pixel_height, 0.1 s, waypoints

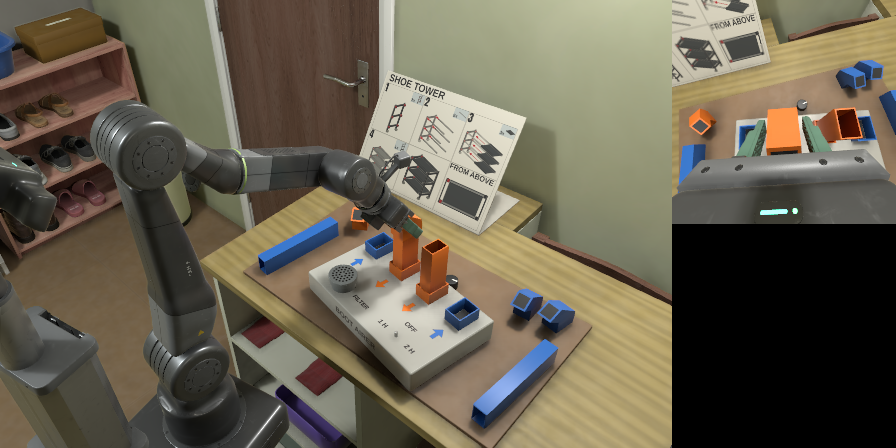R 107 760 941, 51 79 34, 57 -1 -82, 51. Base. Camera 956, -3 62 78, 100 5 0

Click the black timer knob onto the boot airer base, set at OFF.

R405221204500500500500 B500500500
